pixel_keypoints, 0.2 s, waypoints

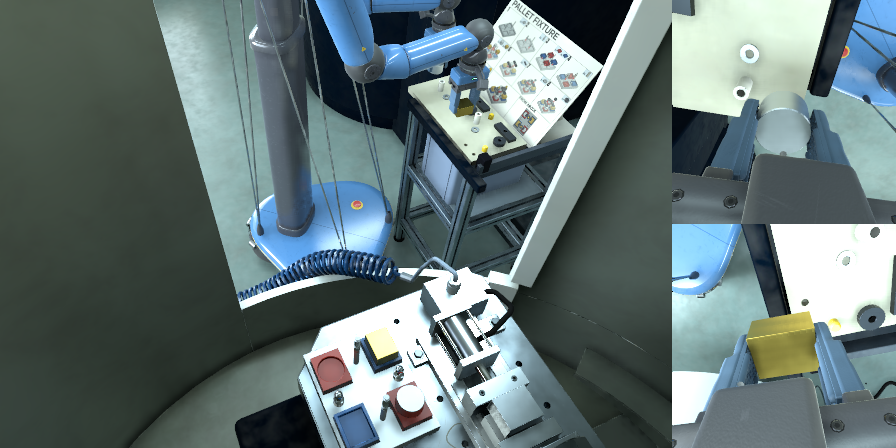R 364 -341 1505, 0 63 77, 94 -27 22, 50. L 317 -502 1651, 0 63 78, -92 30 -24, 43. Base. Camera 1252, 0 -63 -78

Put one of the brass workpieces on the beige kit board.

R640261521623318521640311519 L605209500592264501606258499 B500500500
